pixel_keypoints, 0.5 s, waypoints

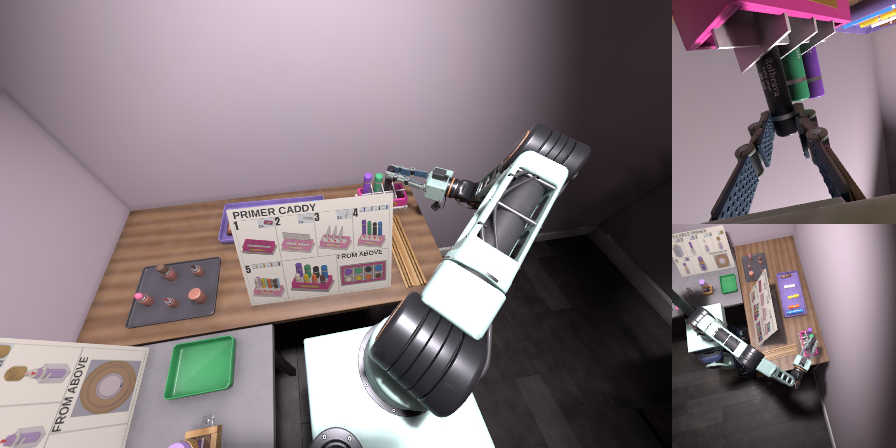R 200 -179 860, -86 -34 39, -51 70 -50, 26. Base. Head -10 54. Camera 735, 0 -59 -81

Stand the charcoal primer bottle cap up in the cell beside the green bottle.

R588448536556431527554437542 B500500500 E500500
